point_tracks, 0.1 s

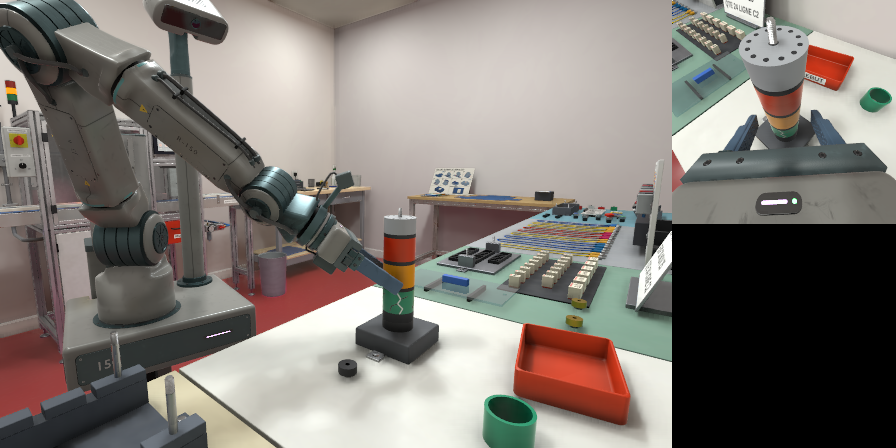R 81 84 573, 81 56 14, 7 14 -99, 76. Camera 286, -1 -99 -16
0: (323.9, 233.4, 0.557)
1: (380.0, 267.7, 0.621)
2: (392.7, 285.2, 0.526)

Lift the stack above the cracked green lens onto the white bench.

0: (328.4, 233.1, 0.558)
1: (384.0, 267.2, 0.622)
2: (397.4, 284.6, 0.528)
